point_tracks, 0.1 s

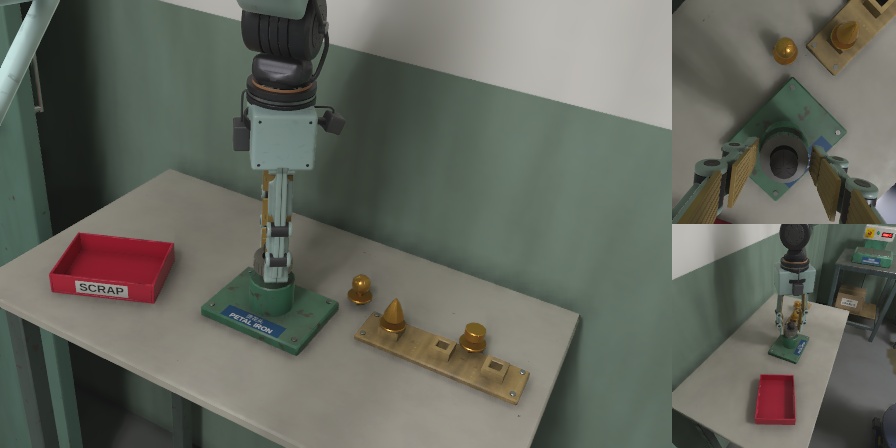R -90 41 1060, -8 85 52, 16 53 -83, 65. Camera 713, 8 -85 -53
0: (276.5, 178.3, 0.997)
1: (270.7, 235.0, 1.095)
2: (275.7, 267.8, 1.024)

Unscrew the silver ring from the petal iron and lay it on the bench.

0: (276.3, 179.3, 0.997)
1: (280.7, 236.2, 1.096)
2: (264.9, 267.8, 1.025)
